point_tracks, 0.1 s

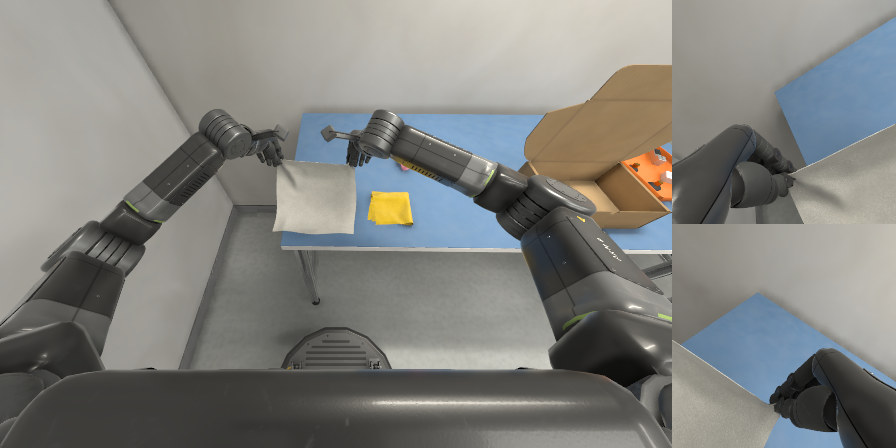R 46 -178 653, -14 45 88, 0 -89 46, 0, tips 15 49 124, 23 52 126, 3 47 126, -13 47 121, -28 49 109. L -169 -180 653, 15 45 88, -1 89 -45, 0, tips 15 -51 123, 24 -55 127, 5 -43 124, -13 -47 122, -28 -49 109. Base. Head 0 54. Camera 1374, 0 -55 -84
0: (360.7, 127.8, 0.547)
1: (350.8, 164.5, 0.648)
2: (350.6, 159.3, 0.657)
3: (0.015, 0.049, 0.124)
4: (0.023, 0.052, 0.126)
5: (0.003, 0.047, 0.126)
6: (-0.013, 0.047, 0.121)
7: (-0.028, 0.049, 0.109)
10: (258.3, 127.3, 0.547)
11: (276.5, 163.8, 0.648)
12: (277.4, 158.6, 0.657)
13: (0.015, -0.051, 0.123)
14: (0.024, -0.055, 0.127)
15: (0.005, -0.043, 0.124)
16: (-0.013, -0.047, 0.122)
17: (-0.028, -0.049, 0.109)
base: (0.000, 0.000, 0.000)
head: (0.000, 0.948)

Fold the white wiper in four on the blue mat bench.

0: (359.6, 130.9, 0.566)
1: (350.2, 165.4, 0.668)
2: (350.0, 160.1, 0.677)
3: (0.021, 0.087, 0.099)
4: (0.017, 0.024, 0.112)
5: (0.006, 0.034, 0.118)
10: (260.7, 130.2, 0.566)
11: (278.2, 164.8, 0.669)
12: (278.9, 159.6, 0.677)
13: (0.021, -0.086, 0.099)
14: (0.018, -0.024, 0.112)
15: (0.005, -0.035, 0.119)
head: (0.000, 0.946)
